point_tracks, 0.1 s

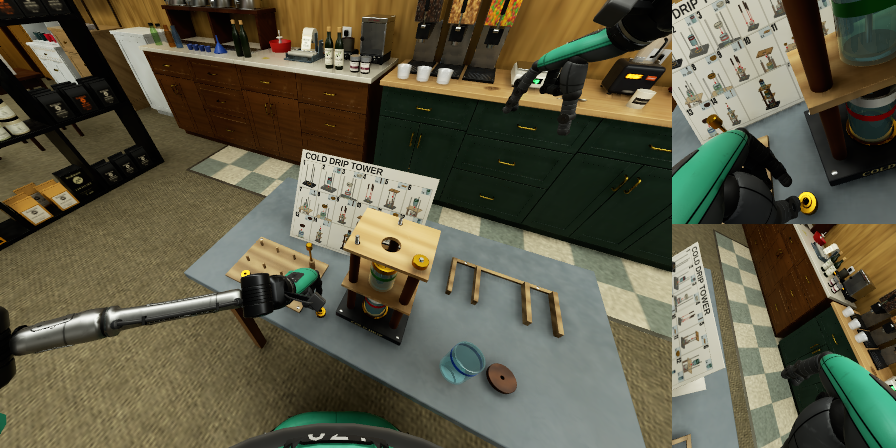R 370 -201 446, 12 67 73, -32 -67 67, 95, tips 15 -9 124, 24 102 126, 6 102 126, -10 40 66, -21 39 60. L -49 193 611, 23 72 65, -29 69 -67, 3, tips 15 -33 124, 16 -60 125, 6 -43 75, -10 -40 66, -21 -39 60. Base. Head 0 43. Camera 1389, 0 -70 -72
0: (574.4, 33.5, 0.358)
1: (564.9, 127.1, 0.407)
2: (509.9, 103.7, 0.484)
3: (0.015, -0.009, 0.124)
4: (0.024, 0.102, 0.126)
5: (0.006, 0.102, 0.126)
6: (-0.010, 0.040, 0.066)
7: (-0.021, 0.039, 0.060)
10: (300.4, 271.1, 0.533)
11: (314.0, 303.5, 0.603)
12: (317.1, 295.2, 0.619)
13: (0.015, -0.033, 0.124)
14: (0.016, -0.060, 0.125)
15: (0.006, -0.043, 0.075)
16: (-0.010, -0.040, 0.066)
17: (-0.021, -0.039, 0.060)
base: (0.000, 0.000, 0.000)
head: (0.002, 0.752)

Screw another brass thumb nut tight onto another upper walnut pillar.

0: (574.3, 33.5, 0.358)
1: (564.8, 127.1, 0.407)
2: (509.9, 103.8, 0.484)
3: (0.015, -0.008, 0.124)
4: (0.024, 0.101, 0.125)
6: (-0.010, 0.041, 0.065)
10: (300.2, 270.9, 0.534)
11: (314.1, 303.9, 0.603)
12: (317.7, 295.0, 0.620)
13: (0.015, -0.030, 0.124)
14: (0.015, -0.063, 0.125)
16: (-0.010, -0.041, 0.066)
17: (-0.021, -0.039, 0.059)
head: (-0.001, 0.750)
